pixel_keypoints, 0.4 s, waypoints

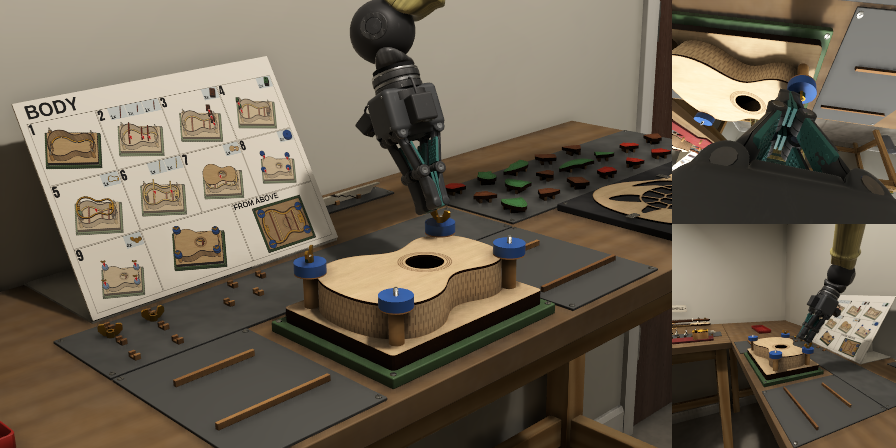R 123 -33 1385, 27 96 -11, 87 -19 45, 0. Base. Camera 1437, -4 -94 -33

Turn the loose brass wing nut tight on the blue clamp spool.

R575314496577452497612442508 B500500500
